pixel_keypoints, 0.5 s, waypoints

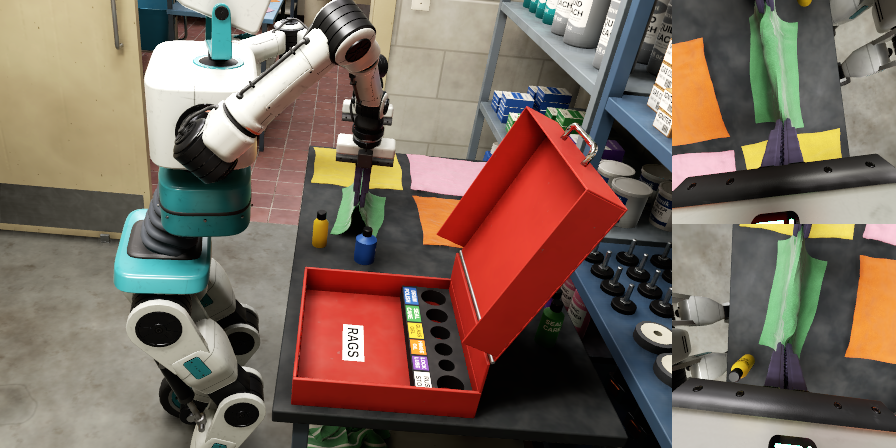R 56 -56 1446, -7 77 63, 99 11 -1, 2. L 69 -158 1621, -9 92 39, -99 -10 1, 2. Base. Camera 780, 9 -86 -51

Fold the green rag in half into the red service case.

R531356473523422474529423474 L532305476524373477530373477 B500500500
